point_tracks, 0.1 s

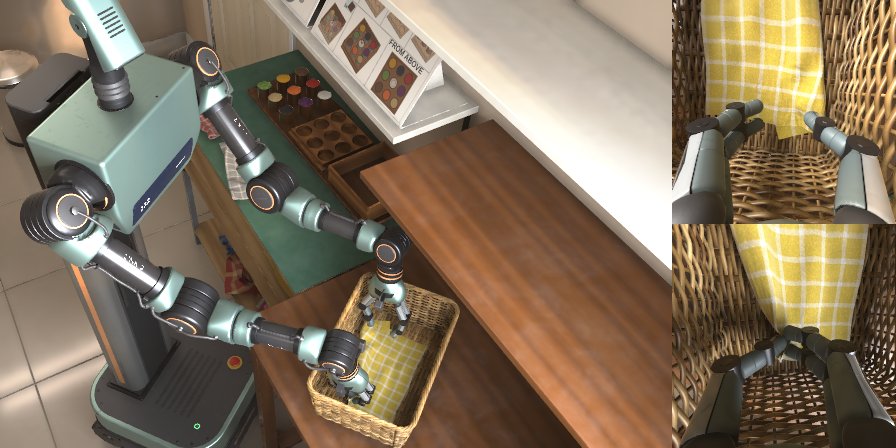R 41 381 1579, 15 56 82, 91 24 -33, 0, tips 0 -6 142, 12 7 144, -12 7 144. L 114 243 1697, -5 83 55, -92 -26 30, 45, tips 0 31 146, 12 -31 146, -12 -30 146. Base. Camera 1484, 3 -65 -76
0: (345.9, 372.9, 1.481)
1: (349.1, 391.9, 1.582)
2: (357.4, 394.7, 1.575)
3: (0.000, -0.006, 0.142)
4: (0.012, 0.007, 0.144)
5: (-0.012, 0.007, 0.144)
10: (386.9, 284.9, 1.631)
11: (369.7, 320.0, 1.707)
12: (394.9, 328.1, 1.687)
13: (0.000, 0.031, 0.146)
14: (0.012, -0.031, 0.146)
15: (-0.012, -0.030, 0.146)
base: (0.000, 0.000, 0.000)

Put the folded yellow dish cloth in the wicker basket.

0: (346.0, 372.9, 1.481)
1: (349.2, 392.0, 1.582)
2: (357.4, 394.8, 1.576)
3: (0.000, 0.017, 0.128)
4: (0.012, -0.011, 0.135)
5: (-0.012, -0.011, 0.135)
10: (386.5, 287.4, 1.639)
11: (369.4, 322.2, 1.715)
12: (394.6, 330.3, 1.695)
13: (0.000, 0.031, 0.145)
15: (-0.012, -0.031, 0.146)
